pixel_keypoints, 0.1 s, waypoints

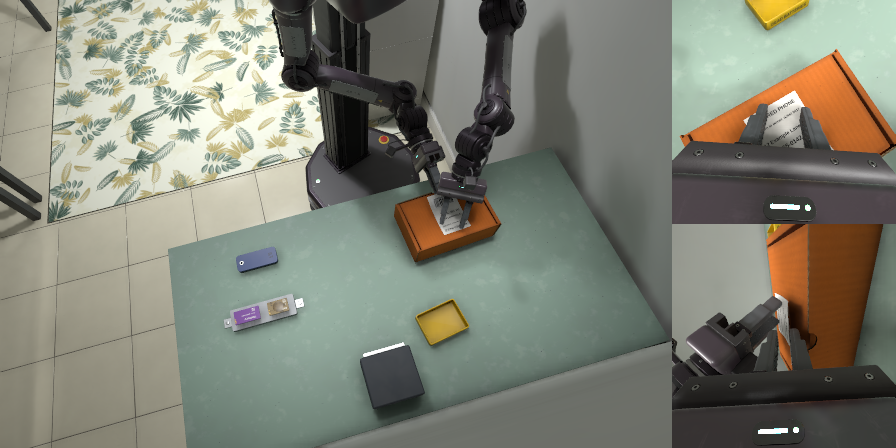R 276 -89 1103, 32 94 -13, -5 15 99, 14. L 302 -8 1071, -10 87 49, -96 -22 19, 39. Base. Camera 1070, -6 -43 -90

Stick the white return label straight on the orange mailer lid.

R579380500597439496593444503 L626431501603490502626497502 B500500500
